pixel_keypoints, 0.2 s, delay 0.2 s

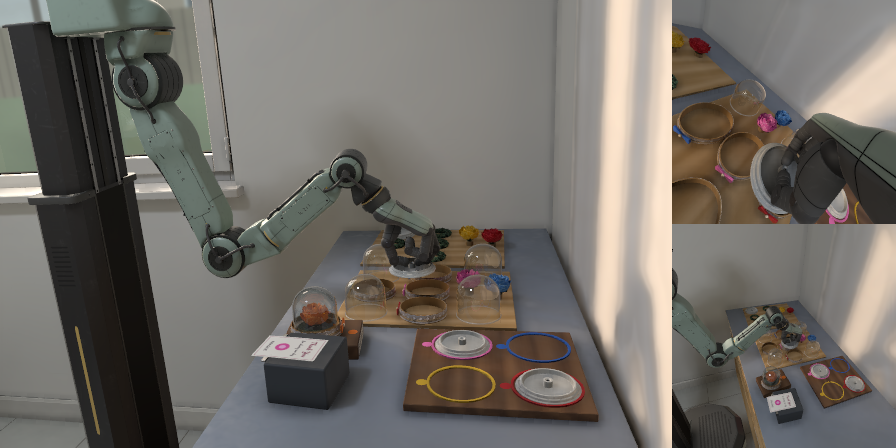R 168 94 1285, 8 96 27, 99 -5 -11, 2, tips 22 40 129, 25 68 131, 8 53 79, -14 51 70. Base. Camera 550, -8 -96 -27

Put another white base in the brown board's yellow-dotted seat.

R584510423583595425591595424t500503499i501496498m500500500r500500501 B500500500
